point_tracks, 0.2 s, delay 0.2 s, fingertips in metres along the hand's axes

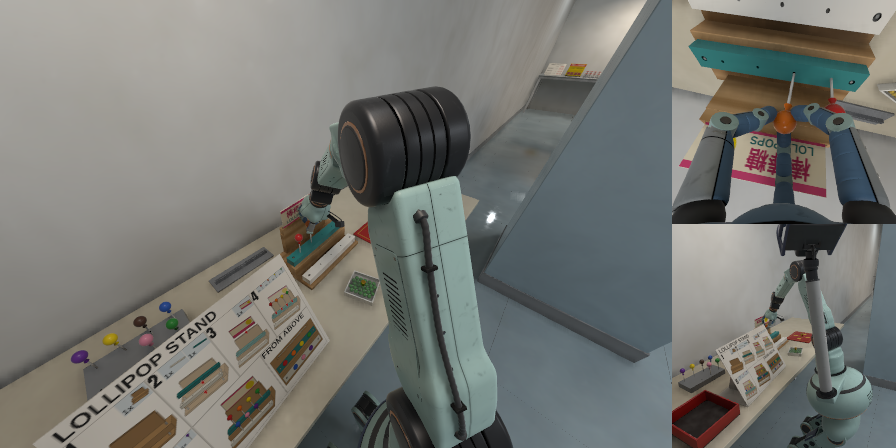R -89 -1 781, -27 45 85, -87 26 -41, 20, tips 0 -18 145, 16 9 146, -16 9 146. Base. Camera 670, 0 -77 -63
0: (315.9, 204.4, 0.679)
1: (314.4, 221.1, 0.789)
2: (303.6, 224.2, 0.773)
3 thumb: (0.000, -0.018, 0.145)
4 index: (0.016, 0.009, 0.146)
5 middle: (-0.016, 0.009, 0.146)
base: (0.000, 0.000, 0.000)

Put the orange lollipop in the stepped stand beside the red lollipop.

0: (316.2, 206.5, 0.684)
1: (312.6, 223.2, 0.791)
2: (305.7, 225.1, 0.781)
3 thumb: (0.000, -0.009, 0.142)
4 index: (0.002, 0.004, 0.139)
5 middle: (-0.004, 0.002, 0.140)
